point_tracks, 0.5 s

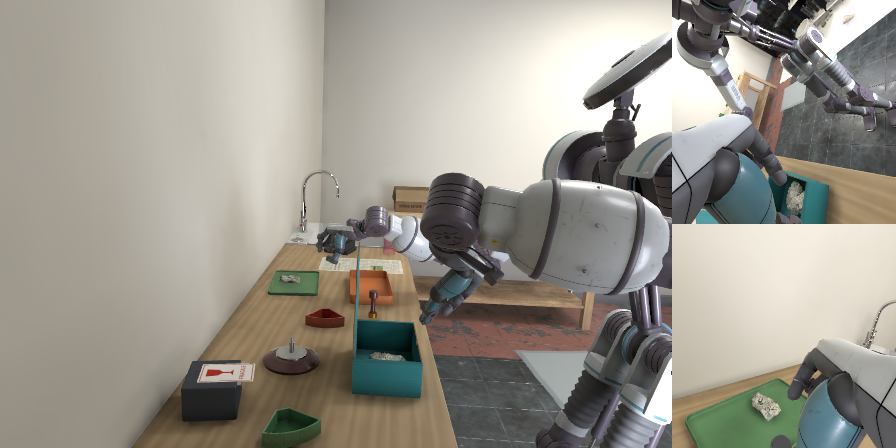R -45 119 1746, -51 84 19, -48 -46 75, 29, tips 24 24 133, 25 92 135, 9 54 92. L 183 154 858, -35 79 51, -71 13 -69, 24, tips 21 -27 153, 22 -89 155, 9 -54 93. Base. Camera 598, 3 -98 -20
0: (339.3, 228.0, 1.723)
1: (325.6, 259.2, 1.728)
2: (319.5, 252.3, 1.764)
3: (0.024, 0.024, 0.133)
4: (0.025, 0.092, 0.135)
5: (0.009, 0.054, 0.092)
10: (470.5, 259.1, 0.798)
11: (430.4, 312.7, 0.843)
12: (444.3, 306.5, 0.873)
13: (0.021, -0.027, 0.153)
14: (0.022, -0.089, 0.155)
15: (0.009, -0.054, 0.093)
base: (0.000, 0.000, 0.000)

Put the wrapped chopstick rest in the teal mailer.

0: (313.1, 229.5, 1.800)
1: (301.3, 259.7, 1.808)
2: (298.9, 254.1, 1.852)
4: (0.025, 0.093, 0.135)
5: (0.008, 0.055, 0.092)
10: (470.7, 259.2, 0.797)
11: (430.5, 312.9, 0.843)
12: (444.4, 306.6, 0.873)
13: (0.021, -0.027, 0.154)
15: (0.009, -0.054, 0.092)
